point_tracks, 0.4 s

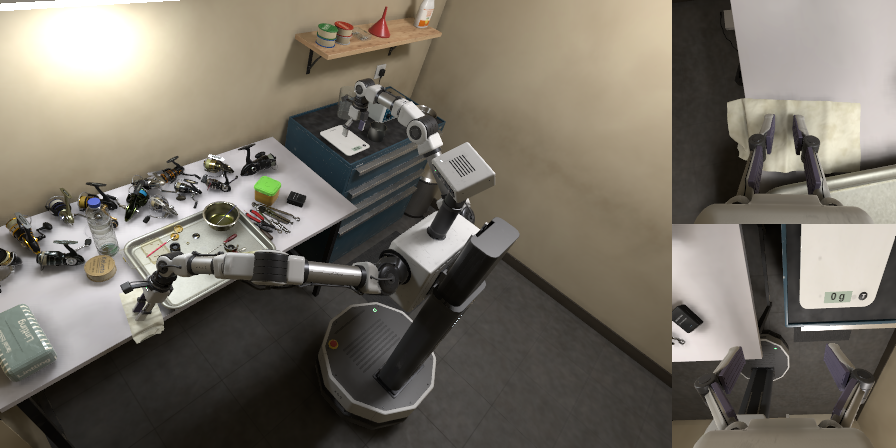R 75 -412 1776, -21 69 70, 70 -40 60, 96. L -611 275 1226, -60 72 33, -53 -68 51, 23. Camera 1940, 21 -69 -70
0: (358.1, 108.0, 1.693)
1: (342.8, 135.1, 1.742)
2: (360.1, 128.4, 1.811)
10: (156.2, 285.7, 1.185)
11: (136.8, 306.0, 1.236)
12: (140.7, 317.0, 1.215)

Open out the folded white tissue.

0: (357.8, 108.0, 1.693)
1: (342.5, 135.1, 1.742)
2: (359.8, 128.4, 1.811)
10: (150.2, 280.8, 1.197)
11: (130.4, 303.3, 1.241)
12: (135.8, 313.5, 1.222)
